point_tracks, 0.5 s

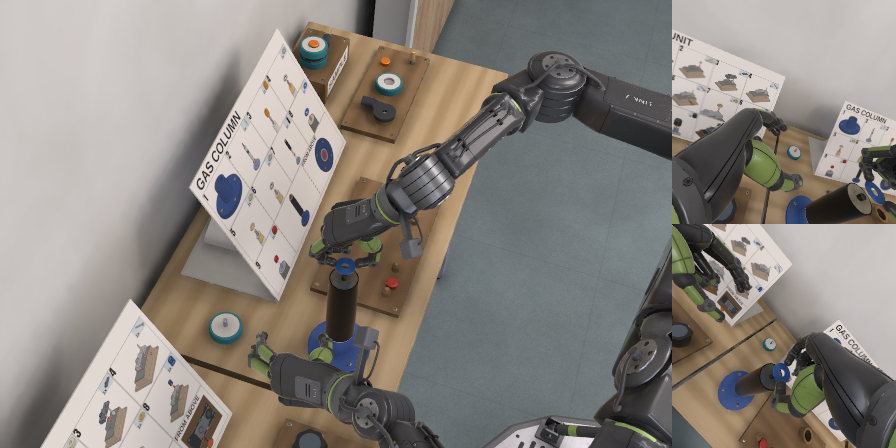R 14 65 1465, -4 61 79, -100 -6 -1, 15, tips 17 25 107, 17 66 108, 7 44 67, -10 42 60, -21 40 55. L -63 173 1379, -10 -33 94, 99 -4 10, 73, tips 15 -3 124, 24 -91 125, 6 -91 125, -10 -40 66, -22 -39 59. Base. Camera 1427, 4 -62 -78
0: (347.9, 217.4, 1.370)
1: (354.9, 265.3, 1.465)
2: (332.6, 264.0, 1.465)
3: (0.017, 0.025, 0.107)
4: (0.017, 0.066, 0.108)
5: (0.007, 0.044, 0.067)
6: (-0.010, 0.042, 0.060)
7: (-0.021, 0.040, 0.055)
10: (297.4, 380.6, 1.266)
11: (323.5, 338.9, 1.383)
12: (260.4, 342.1, 1.374)
13: (0.015, -0.003, 0.124)
14: (0.024, -0.091, 0.125)
15: (0.006, -0.091, 0.125)
16: (-0.010, -0.040, 0.066)
17: (-0.022, -0.039, 0.059)
base: (0.000, 0.000, 0.000)

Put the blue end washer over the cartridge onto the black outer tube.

0: (347.2, 225.8, 1.386)
1: (353.1, 272.6, 1.481)
2: (333.1, 271.4, 1.480)
3: (0.017, 0.026, 0.106)
4: (0.018, 0.062, 0.106)
10: (297.3, 380.6, 1.266)
11: (323.5, 338.9, 1.383)
12: (260.2, 342.1, 1.374)
14: (0.024, -0.090, 0.125)
17: (-0.021, -0.040, 0.059)
